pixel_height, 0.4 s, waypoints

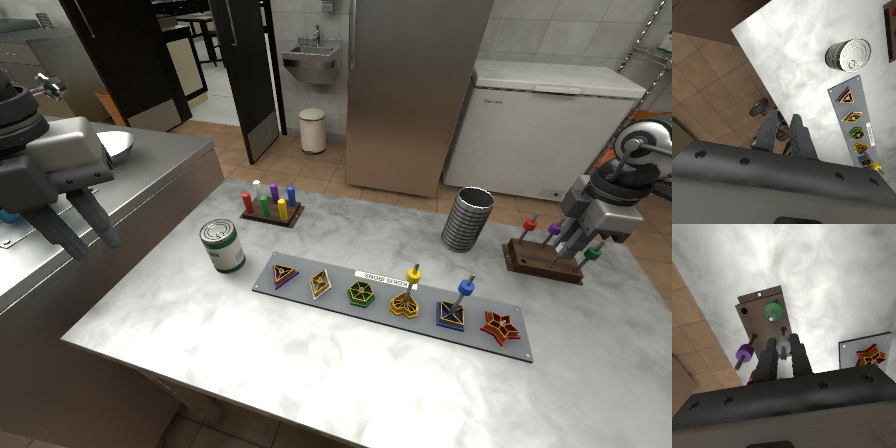R 422 370 335, 0 100 0, -28 0 -96, 18. L -271 218 207, 0 100 0, 83 0 55, 20. Base. Head 3 43. Camera 451, 0 68 73, 100 0 0

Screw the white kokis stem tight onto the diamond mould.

R577231121500500500482 L092241232500500500500 B500500500 E499498
